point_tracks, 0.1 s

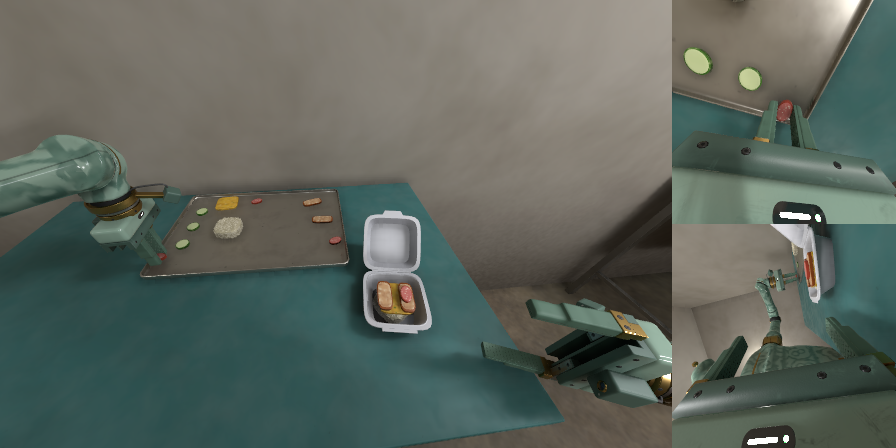R 229 142 289, -96 -18 19, -1 75 66, 110. L -383 66 479, -1 75 66, 18 65 -74, 19. Base. Head 17 41. Camera 399, 0 -75 -66
0: (625.4, 361.0, 0.266)
1: (544.0, 307.7, 0.246)
2: (489.2, 351.6, 0.332)
10: (120.8, 209.5, 0.399)
11: (151.7, 261.0, 0.464)
12: (159.2, 247.1, 0.493)
base: (0.000, 0.000, 0.000)
head: (0.300, 0.723)

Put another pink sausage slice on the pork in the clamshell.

0: (625.7, 361.1, 0.266)
1: (544.4, 307.9, 0.246)
2: (489.4, 351.7, 0.332)
10: (119.1, 197.1, 0.377)
11: (152.4, 252.9, 0.442)
12: (159.1, 239.1, 0.471)
head: (0.297, 0.722)
